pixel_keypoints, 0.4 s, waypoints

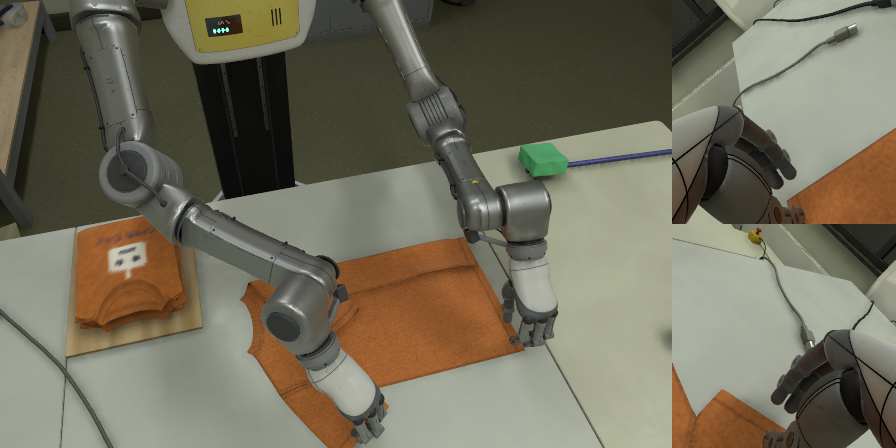R 34 302 847, 2 65 76, 71 53 -47, 26, tips 15 29 134, 24 71 136, 6 71 135, -11 72 131. L 320 186 946, 0 66 76, -25 -73 63, 26, tips 15 -30 134, 25 -72 135, 7 -72 135, -11 -72 131. Base. Camera 905, 0 -64 -77

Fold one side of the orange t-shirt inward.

R520749542508777539529808537t500500500i500500500m500501500r500501500 L686618536663653534676688531t500501499i500500500m500500500 B500500500
